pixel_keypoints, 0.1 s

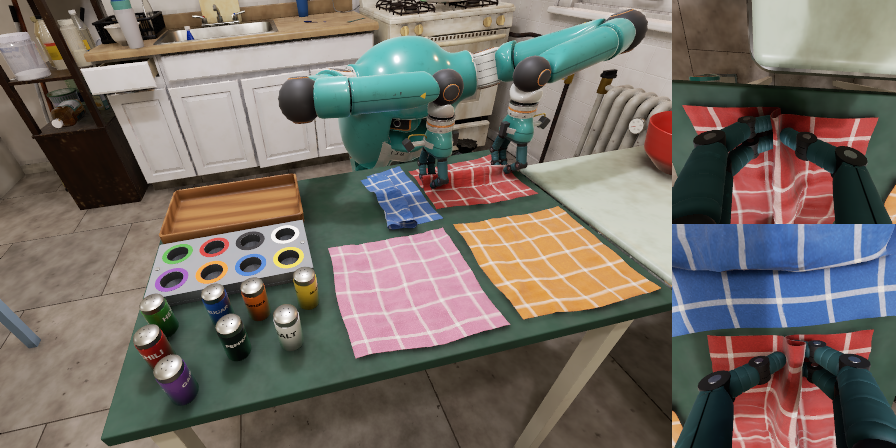R 239 -97 859, 6 78 62, -21 -60 78, 1, tips 0 -7 136, 12 12 141, -12 11 141. L 435 -137 889, 6 79 61, 21 58 -78, 3, tips 0 4 136, 12 -17 142, -12 -14 141. Base. Camera 480, -6 -79 -61

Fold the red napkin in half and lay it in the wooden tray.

R600373500598447487591433513t500474510i500519506m500520506 L679352501673426487662412512t500529510i500485504m500482505 B500500500
